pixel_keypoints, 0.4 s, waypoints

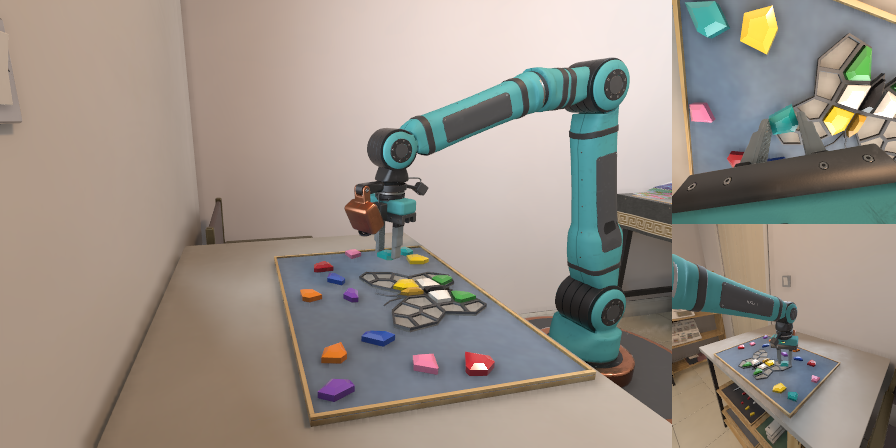R 116 59 903, 0 96 26, 66 20 -72, 36. Camera 355, 0 -97 -26

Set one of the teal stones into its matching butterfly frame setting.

R582465463575547440584546487
